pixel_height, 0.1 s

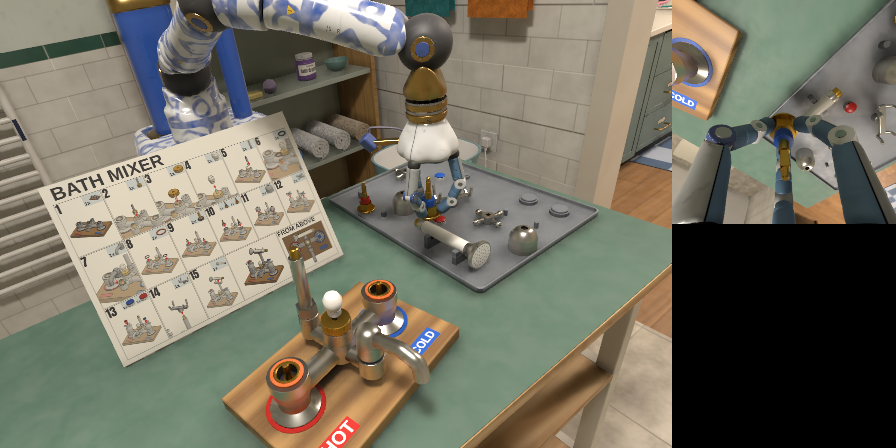R 107 364 624, 1 100 1, 66 -1 75, 25, tips 0 -20 146, 18 10 148, -18 10 148. Base. Camera 498, -7 52 85, 99 13 0

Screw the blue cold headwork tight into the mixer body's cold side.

R415213142500468500485t500513494i481489489m518489490 B500500500
